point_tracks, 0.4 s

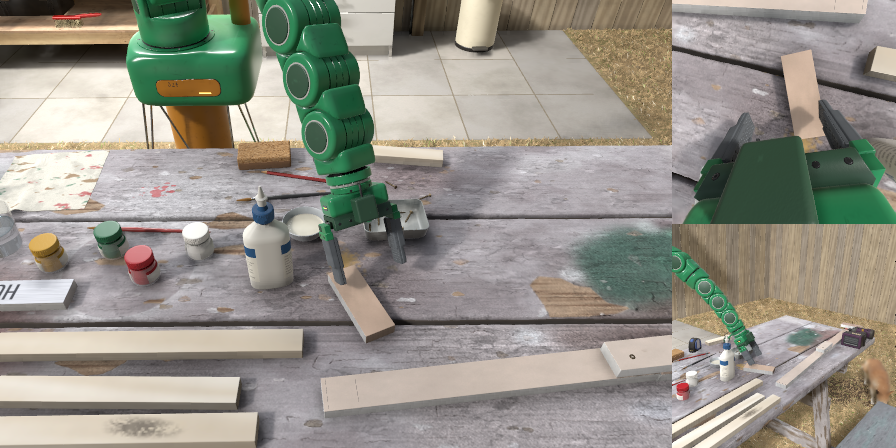R 53 65 807, 23 95 20, -91 29 -29, 94. Camera 638, -1 -74 -67
0: (351.3, 190.5, 0.783)
1: (400.4, 253.1, 0.824)
2: (335.6, 275.7, 0.791)

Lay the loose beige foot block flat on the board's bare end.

0: (345.5, 192.6, 0.782)
1: (394.7, 255.1, 0.824)
2: (329.7, 277.8, 0.790)
